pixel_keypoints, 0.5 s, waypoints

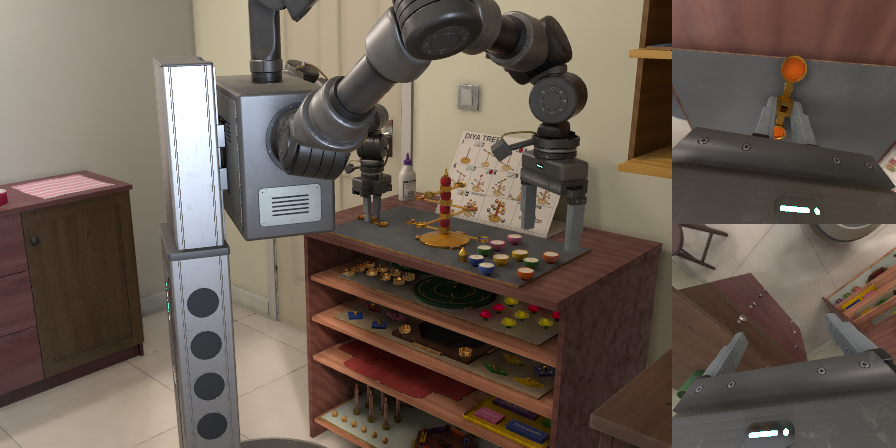R 333 12 1144, 2 96 29, -30 -27 91, 110. L 105 -21 2116, 2 96 29, 81 -18 56, 21. Base. Camera 619, -2 -96 -29

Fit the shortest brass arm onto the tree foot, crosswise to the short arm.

L564356431567420432559423433 B500500500
